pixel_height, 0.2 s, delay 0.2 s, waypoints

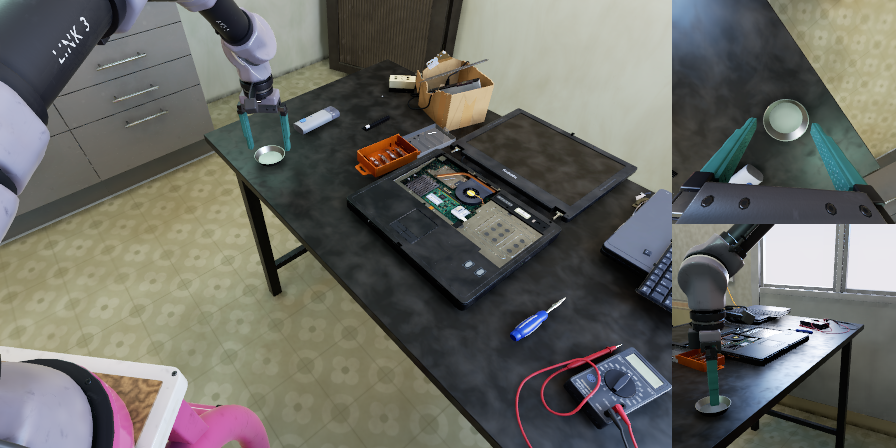R -183 572 793, 0 100 0, -99 0 12, 80. Camera 618, -3 74 68, 100 3 0

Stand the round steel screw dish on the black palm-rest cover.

R268152019500499500500
